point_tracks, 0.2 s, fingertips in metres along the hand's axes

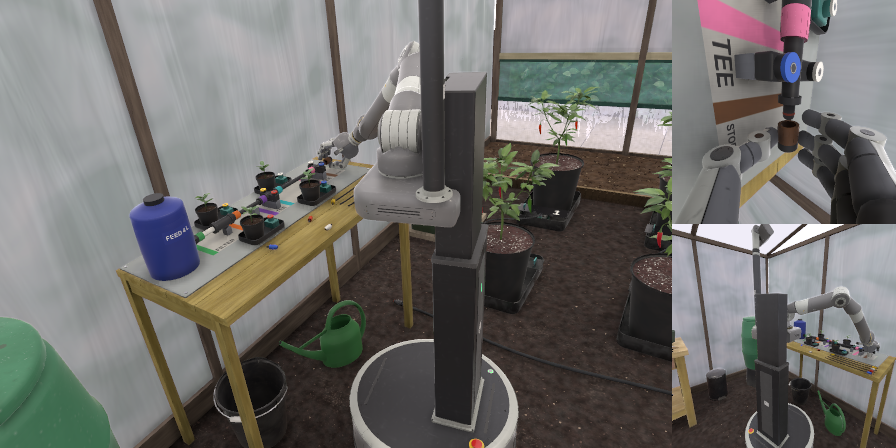R -27 -281 2114, -57 39 73, -59 -81 -3, 22, tips 0 -18 177, 30 32 178, 0 27 177, -30 32 178. Base. Camera 794, -11 -88 -47
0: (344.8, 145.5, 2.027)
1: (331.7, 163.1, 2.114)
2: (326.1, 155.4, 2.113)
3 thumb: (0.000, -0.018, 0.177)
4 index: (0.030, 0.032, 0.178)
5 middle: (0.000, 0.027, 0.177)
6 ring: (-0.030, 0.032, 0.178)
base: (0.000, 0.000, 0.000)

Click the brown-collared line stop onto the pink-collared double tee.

0: (344.7, 145.9, 2.025)
1: (330.7, 162.2, 2.113)
2: (327.1, 157.2, 2.112)
3 thumb: (0.000, -0.006, 0.173)
4 index: (0.030, 0.033, 0.179)
5 middle: (0.000, 0.010, 0.171)
